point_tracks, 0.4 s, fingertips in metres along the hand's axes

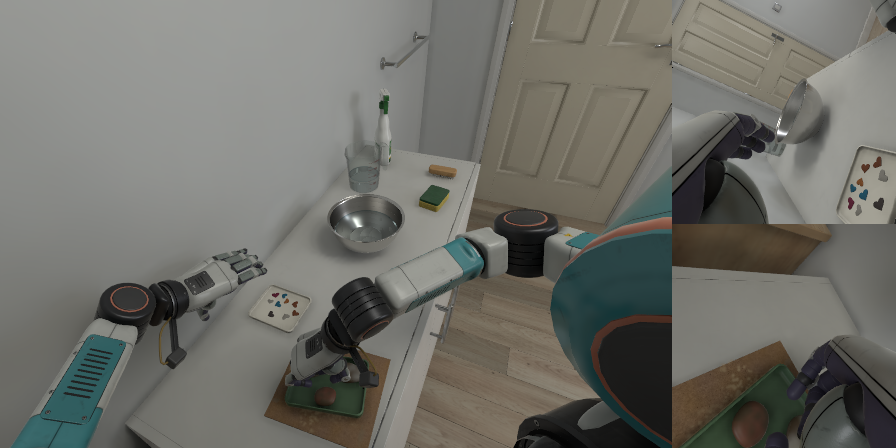R -25 293 643, 19 70 68, -98 20 7, 15, tips 17 24 104, 17 71 105, 6 36 87, -9 31 78, -19 32 70. L -201 136 694, 7 32 95, -76 64 -16, 93, tips 15 24 116, 21 -117 111, 4 -118 115, -13 -119 111, -29 -113 89. Camera 688, -7 -77 -64
0: (304.9, 352.3, 0.561)
1: (330.5, 380.0, 0.642)
2: (312.1, 383.3, 0.645)
3 thumb: (0.017, 0.024, 0.104)
4 index: (0.017, 0.071, 0.105)
5 middle: (0.006, 0.036, 0.087)
6 ring: (-0.009, 0.031, 0.078)
7 little: (-0.019, 0.032, 0.070)
10: (209.1, 282.1, 0.581)
11: (211.0, 310.6, 0.686)
12: (256.4, 272.8, 0.703)
13 thumb: (0.015, 0.024, 0.116)
14 index: (0.021, -0.117, 0.111)
15 middle: (0.004, -0.118, 0.115)
16 ring: (-0.013, -0.119, 0.111)
17 little: (-0.029, -0.113, 0.089)

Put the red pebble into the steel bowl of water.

0: (298.1, 351.3, 0.573)
1: (329.2, 385.8, 0.640)
2: (311.7, 385.3, 0.650)
5 middle: (0.006, 0.036, 0.086)
7 little: (-0.018, 0.032, 0.070)
10: (209.0, 282.3, 0.581)
11: (210.9, 310.8, 0.686)
12: (256.3, 273.0, 0.703)
13 thumb: (0.014, 0.024, 0.115)
16 ring: (-0.013, -0.120, 0.111)
17 little: (-0.029, -0.114, 0.089)
